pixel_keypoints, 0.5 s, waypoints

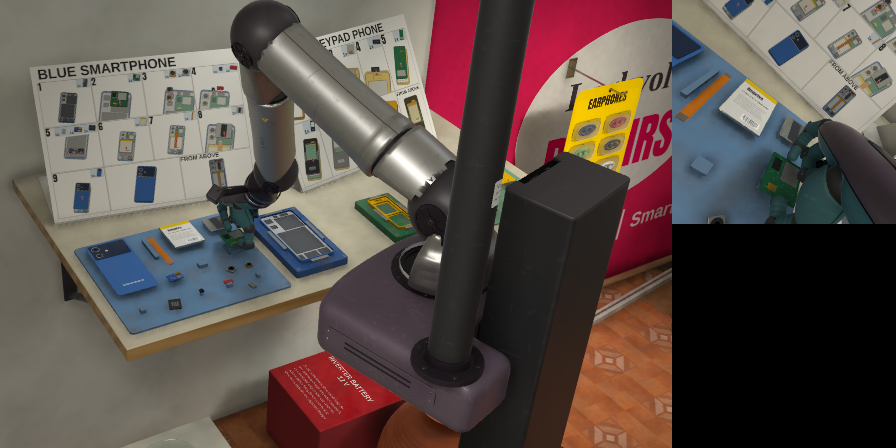R -189 30 1859, -8 84 54, -52 -49 70, 25, tips 16 19 107, 16 75 108, 6 44 69, -10 40 61, -21 40 55. Base. Camera 1042, 7 -85 -53

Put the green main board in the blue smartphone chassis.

R442408522440495525432483519t500504499i500496499m500501496r500501498l500501498
